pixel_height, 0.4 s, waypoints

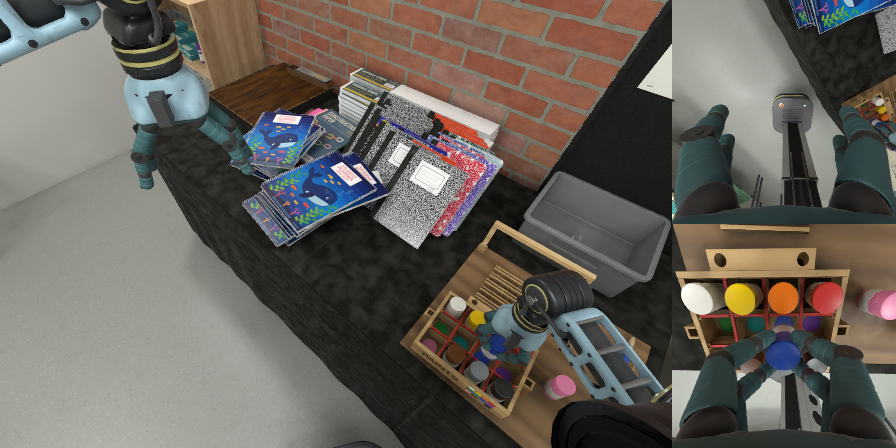R 333 663 222, 0 100 0, 75 0 -66, 14, tips 19 -15 129, 19 14 129, -19 14 129, -19 -15 130. L -192 292 343, 0 100 0, 98 0 21, 112, tips 19 66 131, 19 -66 131, -19 -66 131, -19 66 131. Base. Camera 778, 0 78 63, 100 0 0

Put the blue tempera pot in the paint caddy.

R490350073500500499486t499509497i501484493m501485494r501517493 L197164486500500500500 B500500500
